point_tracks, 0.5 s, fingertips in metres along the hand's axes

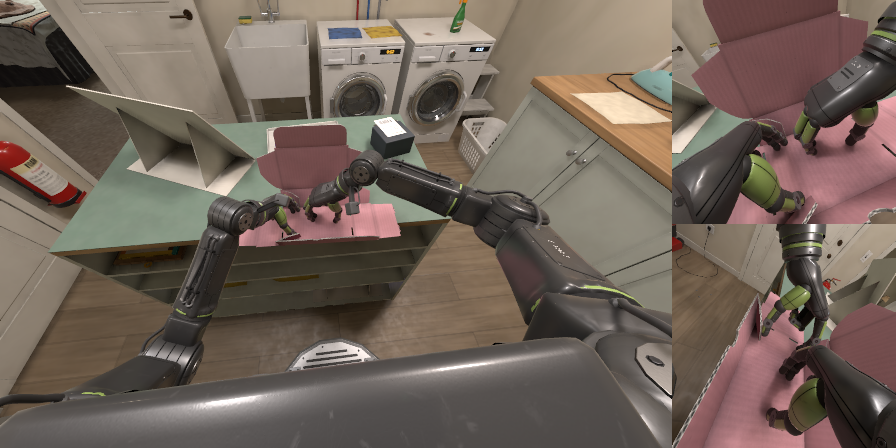R -35 -18 667, 0 57 82, -99 -14 10, 50, tips 16 13 124, 23 80 125, 6 78 124, -10 41 62, -22 40 56. L -122 -9 647, 41 50 77, 7 82 -57, 71, tips 16 -4 124, 23 -90 126, 6 -90 126, -10 -40 66, -21 -39 59. Base. Head -6 55. Camera 1403, 0 -57 -82
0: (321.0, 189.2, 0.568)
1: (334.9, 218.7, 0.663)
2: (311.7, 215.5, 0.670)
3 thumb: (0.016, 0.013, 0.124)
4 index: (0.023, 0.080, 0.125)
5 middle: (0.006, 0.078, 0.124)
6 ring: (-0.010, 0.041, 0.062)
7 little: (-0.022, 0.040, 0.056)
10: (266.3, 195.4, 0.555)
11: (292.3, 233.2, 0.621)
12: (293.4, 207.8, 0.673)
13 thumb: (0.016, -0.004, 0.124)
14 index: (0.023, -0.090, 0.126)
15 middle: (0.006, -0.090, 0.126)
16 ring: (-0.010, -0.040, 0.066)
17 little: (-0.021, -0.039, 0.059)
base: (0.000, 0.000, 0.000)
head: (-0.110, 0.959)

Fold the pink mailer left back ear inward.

0: (322.4, 194.3, 0.581)
1: (333.8, 222.4, 0.676)
2: (315.7, 220.0, 0.682)
3 thumb: (0.016, 0.019, 0.124)
4 index: (0.024, 0.079, 0.126)
5 middle: (0.006, 0.078, 0.125)
6 ring: (-0.010, 0.041, 0.061)
7 little: (-0.021, 0.040, 0.055)
10: (253.6, 192.7, 0.544)
11: (277.3, 236.7, 0.603)
12: (284.9, 204.7, 0.665)
13 thumb: (0.014, 0.008, 0.124)
14 index: (0.023, -0.101, 0.125)
15 middle: (0.006, -0.096, 0.125)
16 ring: (-0.010, -0.040, 0.065)
